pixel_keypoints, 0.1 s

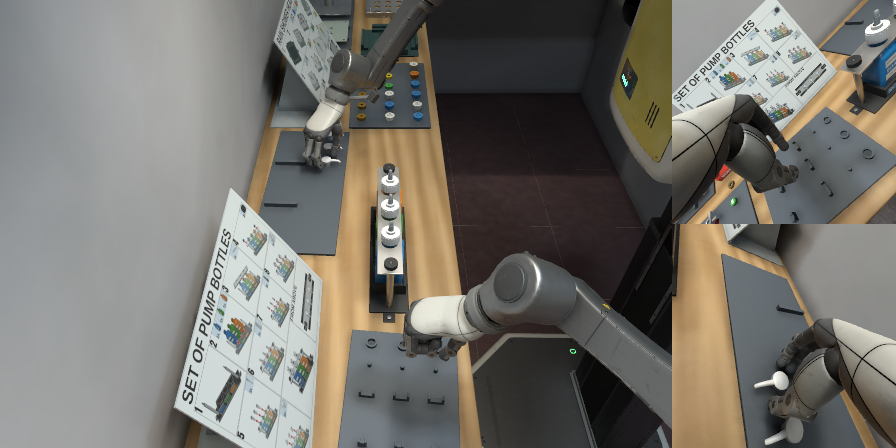R -25 -170 1425, 4 71 70, -70 52 -49, 42, tips 14 22 134, 25 79 135, 7 80 135, -11 43 71. L 148 194 858, 4 71 70, 95 18 -24, 12, tips 15 -31 134, 16 -71 136, 7 -47 80, -11 -44 71. Base. Camera 1760, -4 -71 -70

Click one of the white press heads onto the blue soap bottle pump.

R487342499499391501480411498t500500499i500499500m500500500r500500500 L601614500602688501585681499t500500500i500501500m500500500r500500500
